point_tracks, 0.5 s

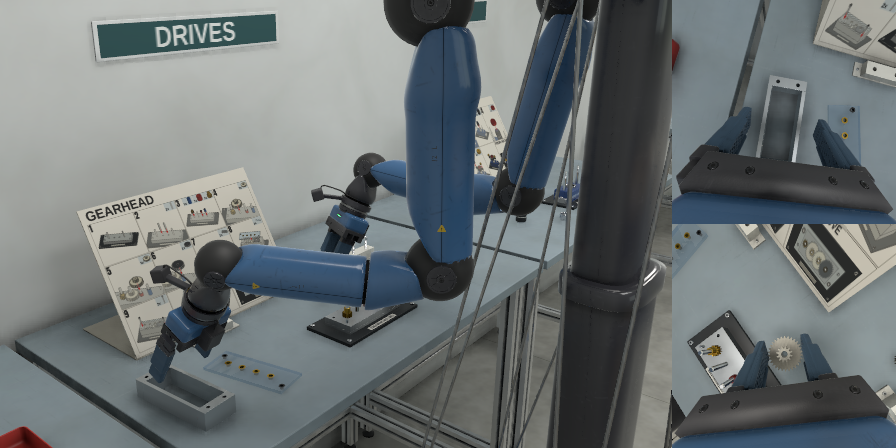R -16 87 1527, -41 90 13, -39 -30 87, 46. L -256 224 1156, -38 73 57, 60 -27 75, 88. Base. Camera 677, -1 -94 -33
0: (350.2, 213.0, 1.511)
1: (333.7, 268.3, 1.498)
2: (322.0, 257.6, 1.555)
10: (200.1, 310.5, 1.088)
11: (204.4, 345.4, 1.196)
12: (154.3, 372.4, 1.115)
base: (0.000, 0.000, 0.000)

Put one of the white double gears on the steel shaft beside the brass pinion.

0: (371.7, 219.2, 1.436)
1: (360.9, 278.0, 1.414)
2: (341.7, 270.0, 1.454)
10: (200.1, 310.5, 1.088)
11: (204.5, 345.4, 1.196)
12: (154.4, 372.4, 1.115)
